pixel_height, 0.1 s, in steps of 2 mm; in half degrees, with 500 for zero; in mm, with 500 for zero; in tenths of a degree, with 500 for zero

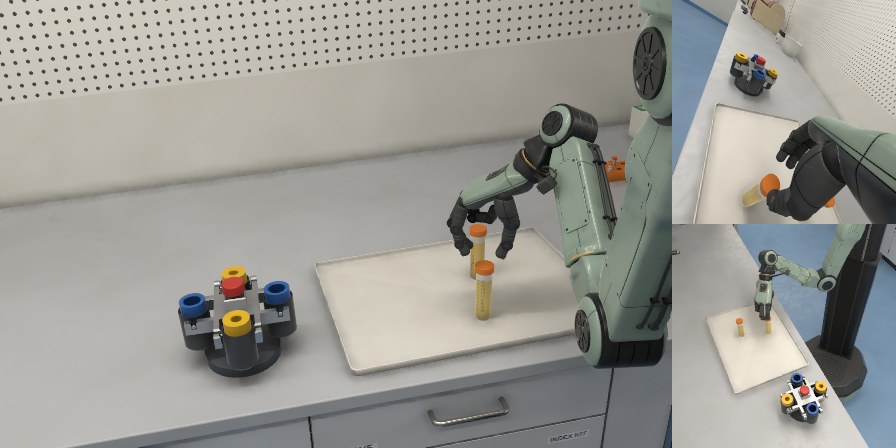R 223 627 1078, -1 100 0, -90 -1 43, 43, tips 19 25 149, 31 87 150, 8 87 150, -13 49 80. Base. Camera 1686, -3 46 89, 100 7 0

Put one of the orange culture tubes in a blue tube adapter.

R485246529500502499499t500500500i500500500m500501500r500500500 B500500500
